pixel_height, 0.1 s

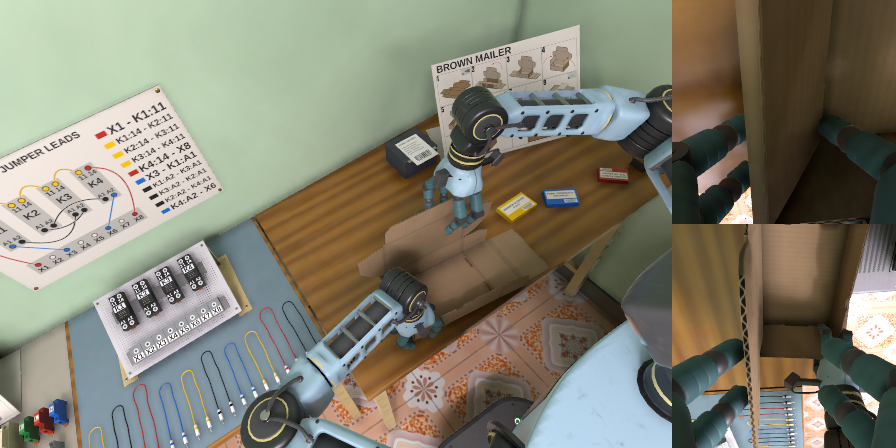R 109 620 470, -19 98 -9, 45 0 -89, 48, tips 19 -32 131, 19 32 131, -19 32 131, -19 -32 131. L 32 858 326, 11 99 2, 91 -11 39, 39, tips 18 30 131, 19 -25 131, -19 -26 131, -19 26 131. Base. Camera 888, -14 79 60, 98 18 0

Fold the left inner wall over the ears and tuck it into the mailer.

R446213268500500500499t500500500i500500501m500501500r500500500 L416332026499500503495t500499500i500505500m500505500r500495500
